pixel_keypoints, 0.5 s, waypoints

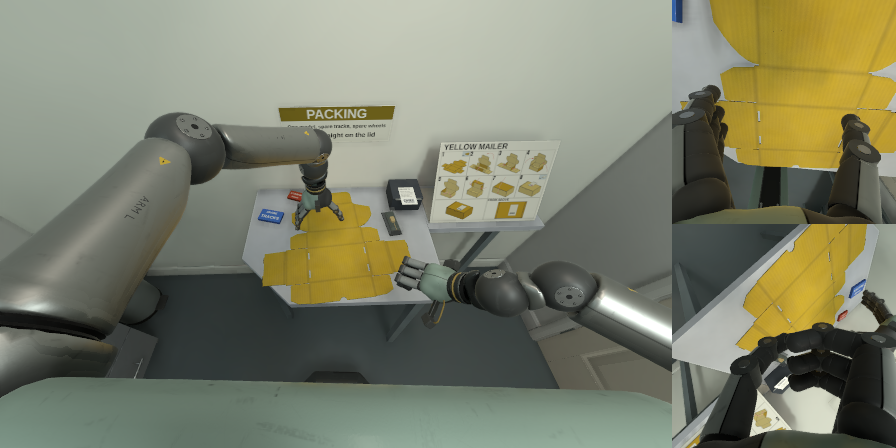R 182 143 619, -41 12 90, -78 -56 -29, 0, tips 0 0 145, 23 11 108, 0 11 108, -23 11 108. L -57 -16 824, 1 60 80, 99 -9 6, 126, tips 0 76 145, 23 -74 147, 0 -74 147, -23 -74 147. Base. Head 1 53. Camera 1563, 0 -60 -80

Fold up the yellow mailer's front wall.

R553607557536616543532607556t500500500i500500500m500500500r500500500 L482475575503504568464511567 B500500500
